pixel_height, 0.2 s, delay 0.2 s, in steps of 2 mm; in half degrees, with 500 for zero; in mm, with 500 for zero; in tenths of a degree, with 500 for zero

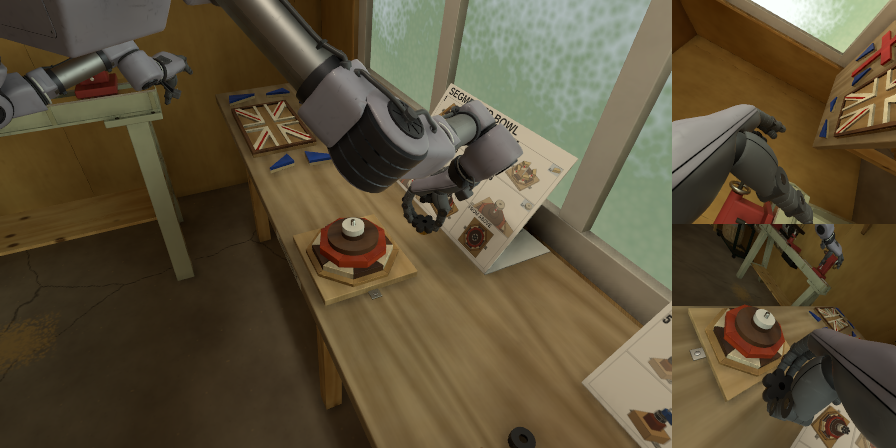R 183 560 680, 1 100 0, -79 1 62, 38, tips 15 19 124, 23 73 125, 5 72 125, -12 41 57, -27 38 53. L -466 458 1185, -25 78 58, -37 48 -80, 96, tips 15 12 123, 26 -105 124, 5 -106 125, -16 -106 122, -40 -102 103. Base. Camera 1461, 0 64 77, 100 1 0

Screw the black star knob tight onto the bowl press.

R376204470500449502485t503526493i499487497m500487496r500501499l500501498 L176084502500500500500 B500500500
